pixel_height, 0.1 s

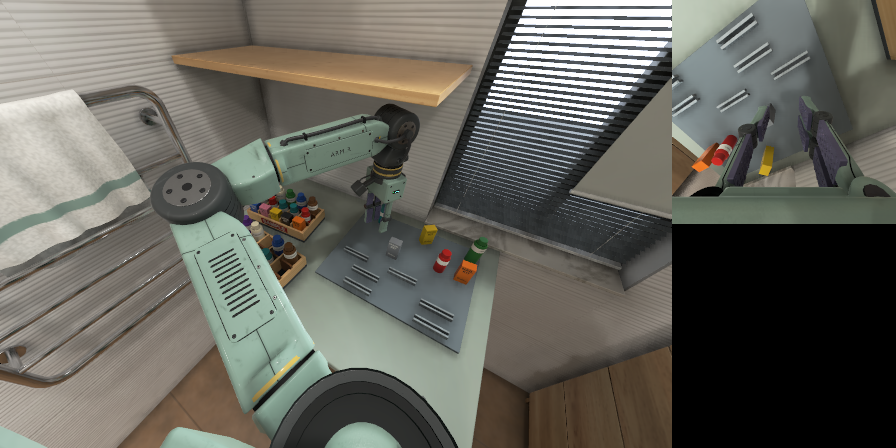R 112 408 440, -1 100 0, -45 0 89, 37. Base. Camera 546, 0 69 72, 100 0 0

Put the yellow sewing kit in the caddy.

R395218135501512499500 B500500500
